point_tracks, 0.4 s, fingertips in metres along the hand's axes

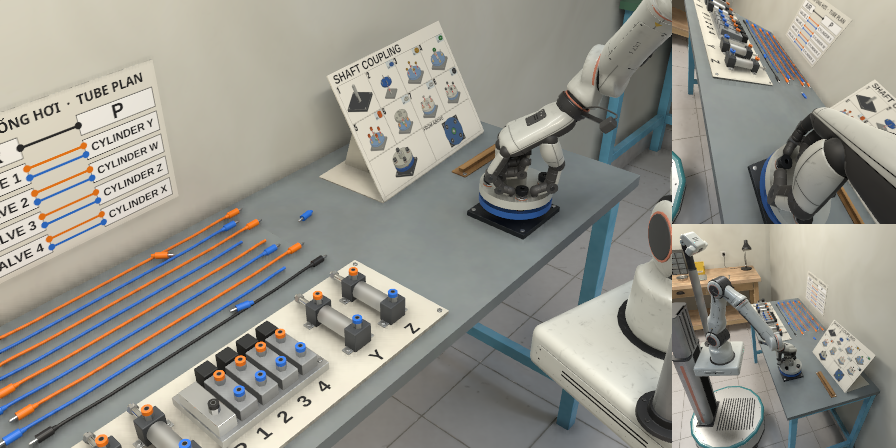R 373 -57 1491, 4 83 56, -100 -1 8, 14, tips 26 40 155, 25 89 156, 9 63 99, -14 59 89, -30 58 80. Base. Camera 880, -4 -83 -56
0: (526.1, 141.7, 1.423)
1: (528.4, 194.6, 1.489)
2: (511.1, 194.5, 1.492)
3 thumb: (0.026, 0.040, 0.155)
4 index: (0.025, 0.089, 0.156)
5 middle: (0.009, 0.063, 0.099)
6 ring: (-0.014, 0.059, 0.089)
7 little: (-0.030, 0.058, 0.080)
base: (0.000, 0.000, 0.000)

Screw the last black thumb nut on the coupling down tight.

0: (526.1, 141.6, 1.423)
1: (526.5, 194.5, 1.490)
2: (513.0, 194.4, 1.492)
3 thumb: (0.008, 0.046, 0.154)
4 index: (0.042, 0.083, 0.156)
6 ring: (-0.014, 0.059, 0.088)
7 little: (-0.030, 0.058, 0.079)
